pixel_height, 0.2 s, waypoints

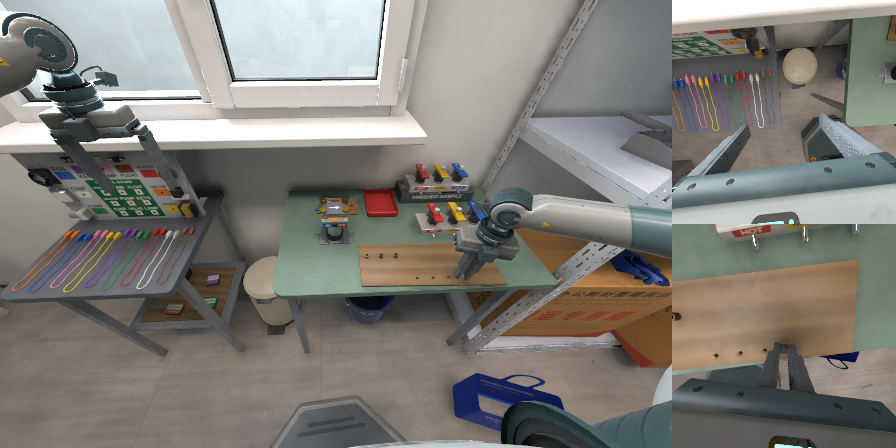R 374 573 363, 0 100 0, 97 0 -24, 15. L -460 305 438, 0 100 0, 99 0 12, 128. Base. Camera 598, 0 71 71, 100 0 0

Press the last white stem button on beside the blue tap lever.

R467262052500500500485 L139183293500500500500 B500500500
